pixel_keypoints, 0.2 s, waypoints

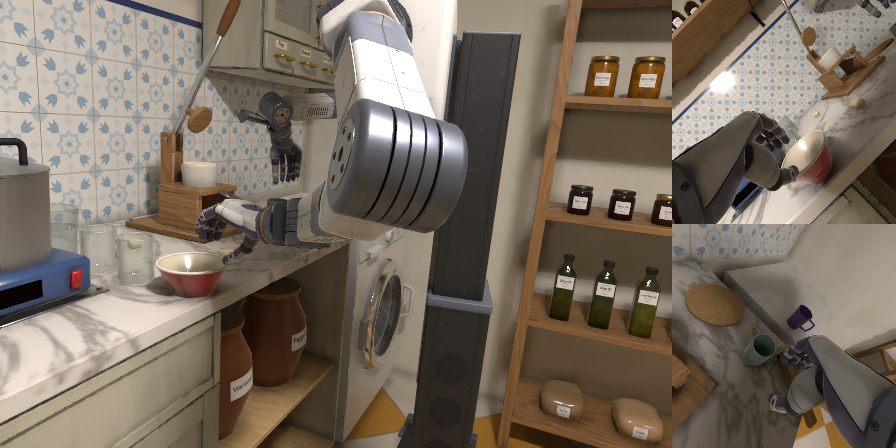R -163 -133 1395, -7 97 22, 23 -19 95, 54, tips 16 16 125, 21 83 126, 4 86 125, -12 86 122, -27 84 111. L -202 40 849, -62 62 48, 50 78 -37, 36, tips 15 -21 124, 21 -72 126, 4 -72 125, -12 -73 122, -27 -75 110. Camera 1216, 7 -97 -21

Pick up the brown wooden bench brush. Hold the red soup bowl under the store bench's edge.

R454376510446439514457436505t499494500i500501500m500498500r500499500l499503499 L422467503394553502380511504t500500500r500500500l500500500
